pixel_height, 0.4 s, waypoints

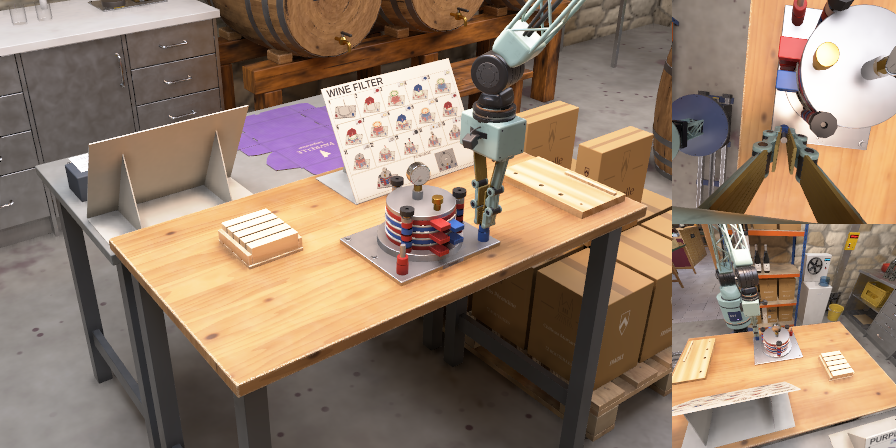R 318 844 1553, -1 100 0, -55 0 84, 12. Camera 899, -1 48 88, 100 2 0

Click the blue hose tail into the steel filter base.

R485214057500500500516
